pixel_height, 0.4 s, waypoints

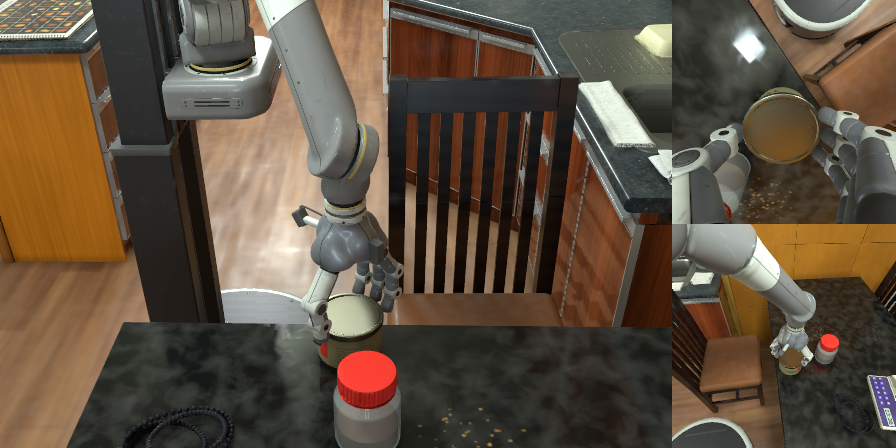R 0 718 872, 2 100 1, 68 -2 73, 103, tips 0 -66 175, 30 53 178, 0 61 178, -30 52 178. Camera 804, -2 54 84, 100 3 0

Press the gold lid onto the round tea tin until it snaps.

R349308086501500501509t500495500i500505500m500505500r500505500
